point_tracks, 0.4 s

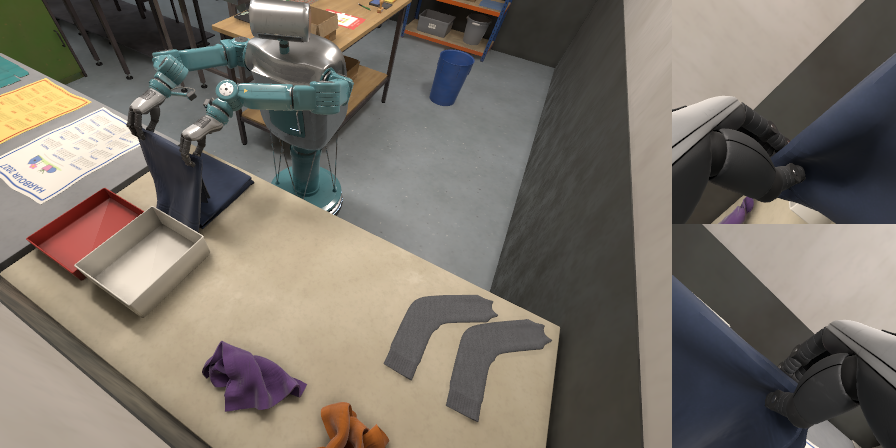R -602 -281 991, -29 84 47, -43 33 -84, 3, tips 16 40 123, 22 59 125, 5 59 126. L -425 -188 936, -29 83 47, 43 -33 84, 2, tips 19 -41 123, 22 -59 126, 5 -57 125. Base. Camera 1684, 7 -61 -79
0: (144.3, 94.7, 0.935)
1: (147.7, 133.5, 1.001)
2: (140.7, 134.1, 0.981)
3: (0.016, 0.040, 0.123)
4: (0.022, 0.059, 0.125)
5: (0.005, 0.059, 0.126)
10: (195.3, 120.0, 0.880)
11: (195.2, 159.2, 0.945)
12: (189.2, 160.4, 0.927)
13: (0.019, -0.041, 0.123)
14: (0.022, -0.059, 0.126)
15: (0.005, -0.057, 0.125)
base: (0.000, 0.000, 0.000)

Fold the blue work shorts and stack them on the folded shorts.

0: (147.5, 95.3, 0.944)
1: (150.0, 133.8, 1.008)
2: (144.1, 134.3, 0.991)
3: (0.020, 0.076, 0.103)
4: (0.020, 0.034, 0.113)
5: (0.005, 0.045, 0.119)
10: (198.0, 120.0, 0.888)
11: (197.3, 159.0, 0.953)
12: (191.9, 160.0, 0.936)
13: (0.020, -0.076, 0.104)
14: (0.019, -0.033, 0.113)
15: (0.005, -0.044, 0.118)
